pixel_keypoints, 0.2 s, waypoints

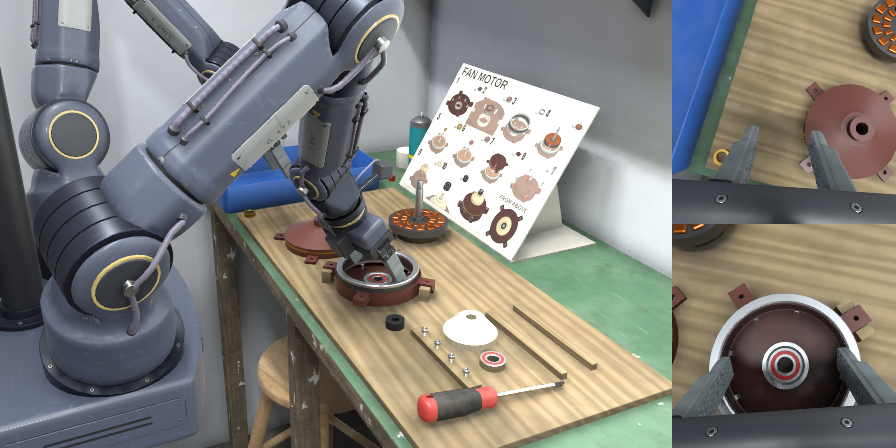R 65 68 1121, 39 65 65, 64 31 -70, 95. L -103 -107 1309, 40 69 60, 55 34 -76, 46. Base. Camera 568, 0 -91 -41

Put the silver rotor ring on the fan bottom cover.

R511489500517545498563581502 L415338500 B500500500
